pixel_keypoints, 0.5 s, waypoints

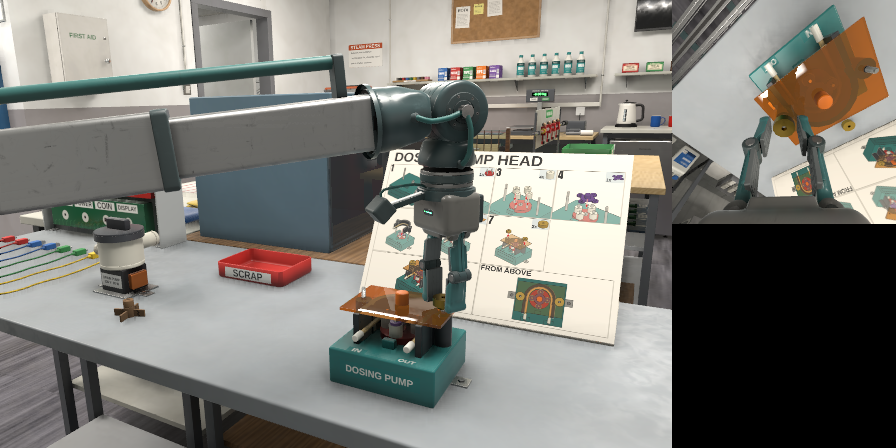R 137 89 674, 2 97 23, -45 -19 87, 33. Base. Camera 1241, -3 -97 -23

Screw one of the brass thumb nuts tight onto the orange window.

R608465501626602535585604466 B500500500
